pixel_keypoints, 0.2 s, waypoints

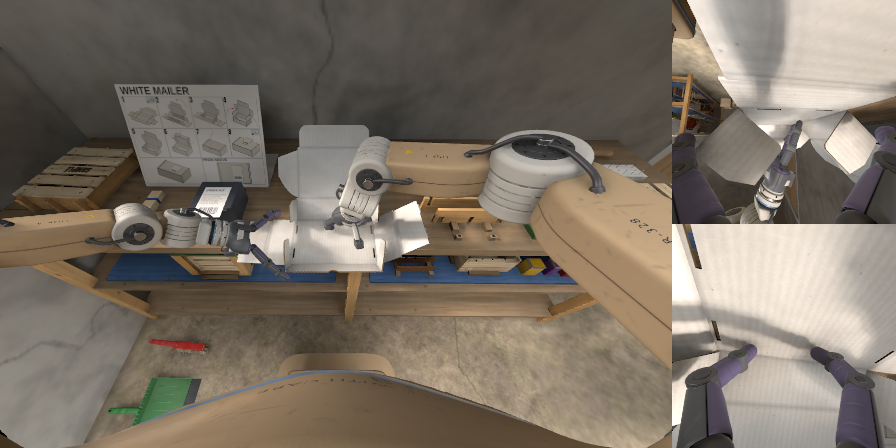R 27 4 648, -8 24 97, -98 14 -12, 62, tips 0 -40 146, 0 39 147. L -131 49 596, 82 17 55, -24 -77 60, 126, tips 0 102 126, 0 -102 128. Base. Head 0 52. Camera 533, 0 -61 -79

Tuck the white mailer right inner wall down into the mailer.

R513486512524499510492506509t500497501i500512502 L409506533452491528457553518t500501500i500500500 B499500500 E496499
